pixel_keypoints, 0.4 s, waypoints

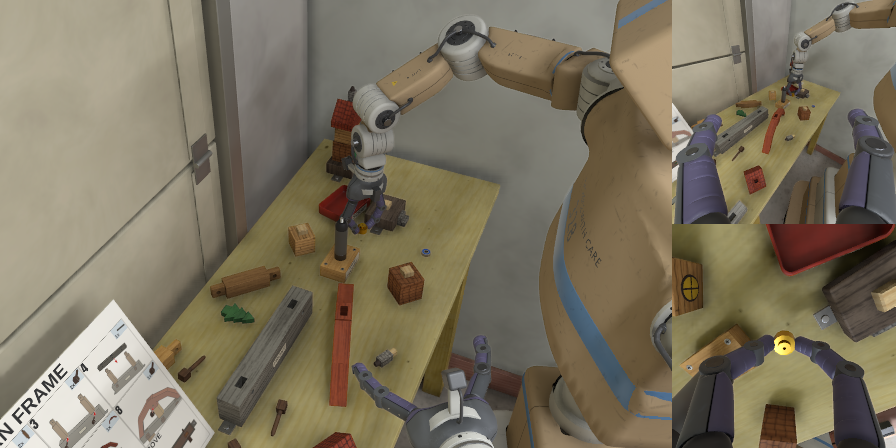R 58 4 1515, -6 73 68, 86 -31 41, 17, tips 0 -17 146, 0 17 146. L 101 160 814, -17 -46 87, 98 -20 9, 126, tips 0 75 146, 0 -74 147. Base. Camera 1035, 3 -76 -65

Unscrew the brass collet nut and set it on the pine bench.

R527451514520516514529512508t500515494i500480492 L615810500641681500523721500
